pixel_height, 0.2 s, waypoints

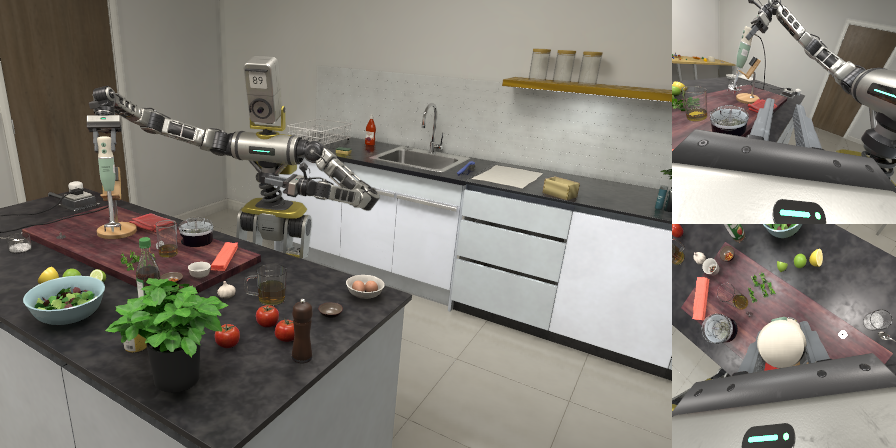R -820 460 1895, 14 83 -54, -97 0 -24, 44. L -233 574 1956, -96 -10 25, 25 -1 97, 28. Base. Camera 831, 1 36 93, 100 -3 0

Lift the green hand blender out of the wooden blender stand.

R103146382503501501490 L269179257500500500500
